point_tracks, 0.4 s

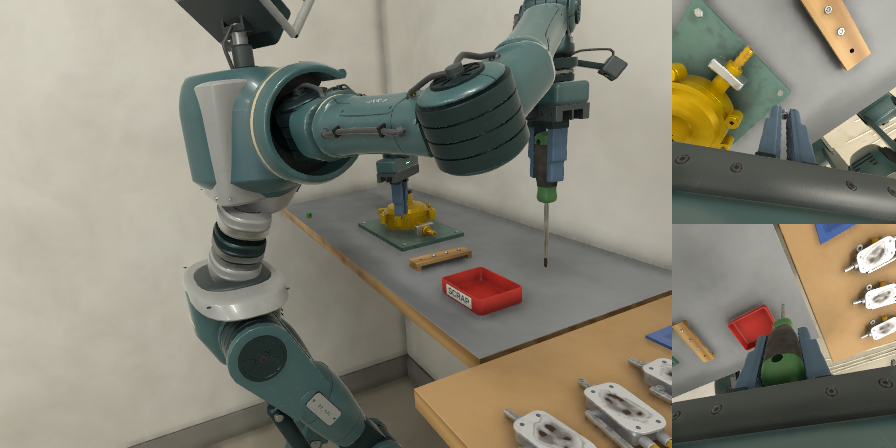R 302 -76 658, 10 96 26, 14 25 -96, 32. L 147 -33 1035, 11 95 28, -58 29 -76, 8. Base. Camera 380, -11 -95 -29
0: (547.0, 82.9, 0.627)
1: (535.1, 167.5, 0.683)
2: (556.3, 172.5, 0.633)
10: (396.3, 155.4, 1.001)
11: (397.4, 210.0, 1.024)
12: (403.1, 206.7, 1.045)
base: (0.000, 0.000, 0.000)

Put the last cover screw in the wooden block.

0: (547.2, 82.9, 0.626)
1: (541.3, 169.0, 0.668)
2: (549.5, 170.9, 0.649)
10: (413.6, 179.5, 0.919)
11: (414.6, 237.7, 0.945)
12: (419.9, 234.8, 0.959)
